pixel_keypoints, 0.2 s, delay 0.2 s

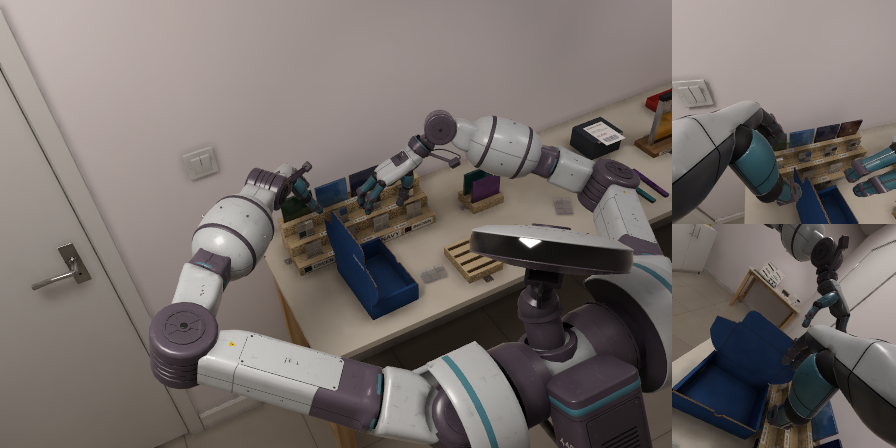R 130 -55 1692, -17 71 68, -90 17 -40, 80, tips 21 8 153, 30 109 155, 6 108 155. L -69 -72 1640, 54 41 73, 43 61 -66, 80, tips 21 -8 153, 30 -108 154, 5 -108 154. Base. Camera 1361, -11 -73 -67

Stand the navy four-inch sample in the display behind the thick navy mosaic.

done
